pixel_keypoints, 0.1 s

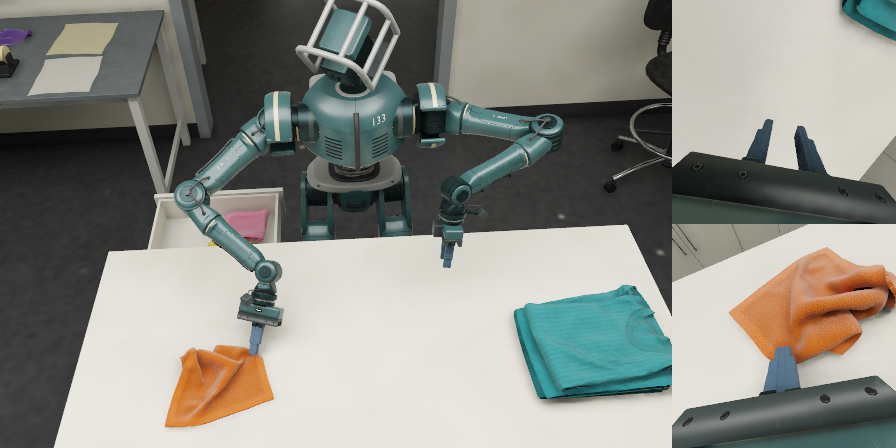R -216 331 1739, -18 98 -4, -96 -17 20, 0. L 297 95 1787, -3 86 50, 3 50 -86, 31. Base. Camera 2281, -4 -70 -71

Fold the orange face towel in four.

R432611507429679508419675509 L613493500 B500500500
